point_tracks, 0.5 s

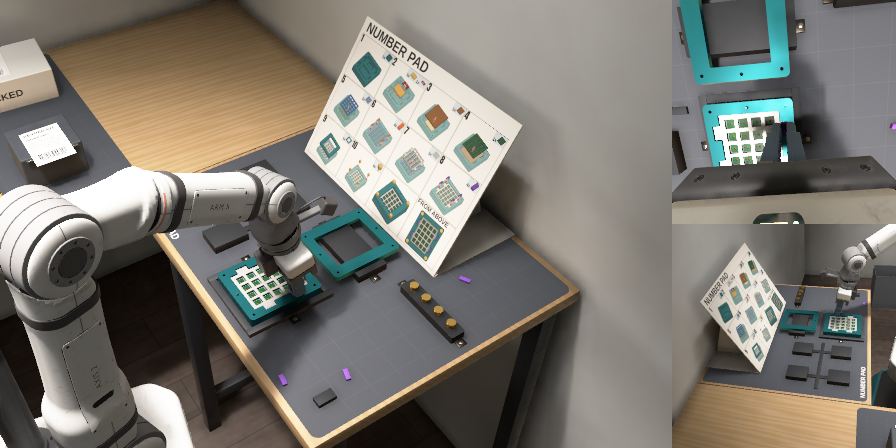R -66 102 1271, 15 64 76, 56 58 -60, 7. Camera 985, 0 -73 -69
0: (280.1, 239.6, 1.180)
1: (290.9, 279.7, 1.279)
2: (299.5, 289.9, 1.263)

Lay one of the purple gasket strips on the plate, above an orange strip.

0: (290.7, 234.8, 1.188)
1: (292.2, 282.3, 1.278)
2: (298.6, 289.8, 1.266)
